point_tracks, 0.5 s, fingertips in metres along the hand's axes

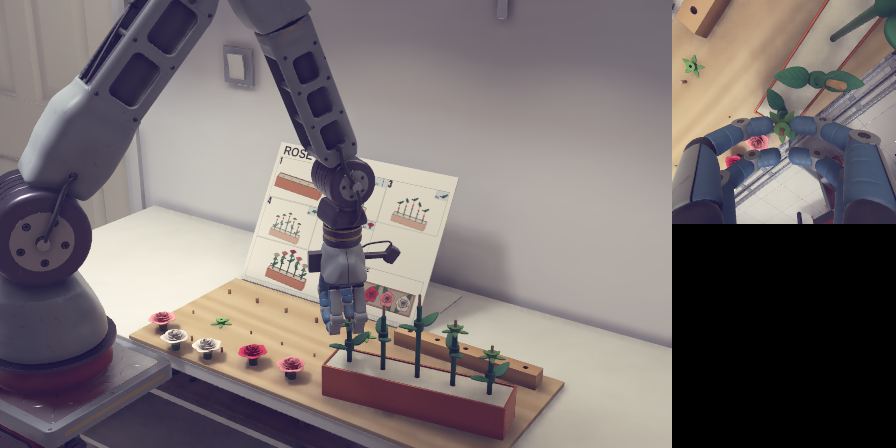R 8 165 1419, -1 93 37, 20 37 -91, 16, tips 19 -18 131, 18 15 131, -18 12 130, -18 -11 130. Base. Camera 802, 0 -93 -37
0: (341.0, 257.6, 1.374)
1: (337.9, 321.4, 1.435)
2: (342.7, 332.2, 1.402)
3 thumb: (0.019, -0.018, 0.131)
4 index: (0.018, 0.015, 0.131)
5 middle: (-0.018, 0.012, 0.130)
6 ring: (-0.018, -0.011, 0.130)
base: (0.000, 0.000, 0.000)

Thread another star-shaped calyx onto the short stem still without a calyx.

0: (341.0, 258.1, 1.375)
1: (339.0, 324.0, 1.429)
2: (341.8, 330.4, 1.409)
3 thumb: (0.019, -0.016, 0.129)
4 index: (0.017, 0.011, 0.129)
6 ring: (-0.018, -0.011, 0.129)
